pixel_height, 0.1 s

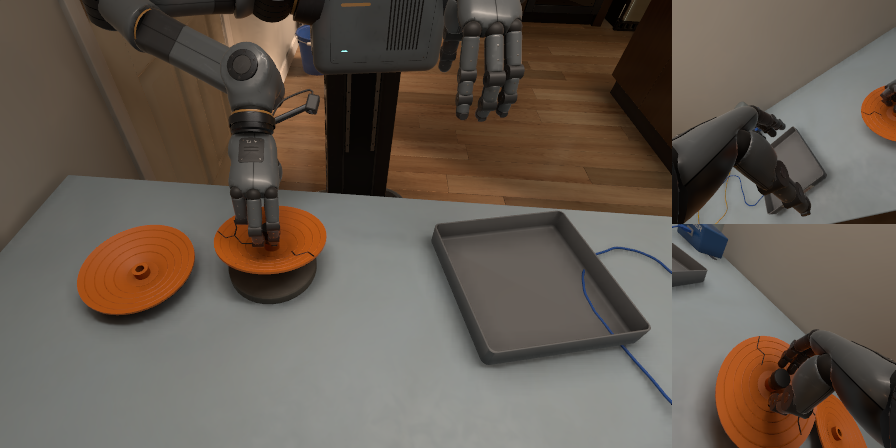R -100 438 407, -1 98 -19, 5 -19 -98, 41, tips 17 18 123, 26 75 124, 6 76 125, -13 40 66. L 156 241 472, 0 100 0, -9 0 100, 96, tips 17 13 122, 29 -106 123, 6 -107 125, -18 -107 121. Base. Camera 517, 0 73 69, 100 0 0

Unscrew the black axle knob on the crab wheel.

R268225081498552490501t499500500i500500500m500500500r500500499 L458083275 B500500500
